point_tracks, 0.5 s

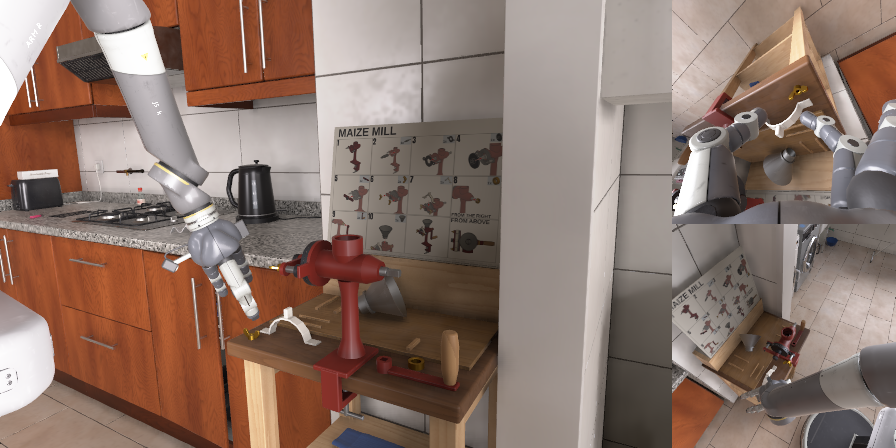R -173 155 921, 40 88 24, -34 -9 94, 45, tips 0 -35 176, 30 124 157, 0 33 178, -30 125 157. Base. Camera 389, -4 -98 -18
0: (217.8, 248.7, 0.893)
1: (249.0, 306.8, 0.891)
2: (243.5, 298.4, 0.952)
3: (0.000, -0.035, 0.176)
4: (0.030, 0.124, 0.157)
5: (0.000, 0.033, 0.178)
6: (-0.030, 0.125, 0.157)
base: (0.000, 0.000, 0.000)

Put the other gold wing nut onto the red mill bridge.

0: (223.9, 253.1, 0.889)
1: (254.2, 310.6, 0.904)
2: (237.5, 303.6, 0.953)
4: (0.030, 0.124, 0.158)
6: (-0.030, 0.126, 0.157)
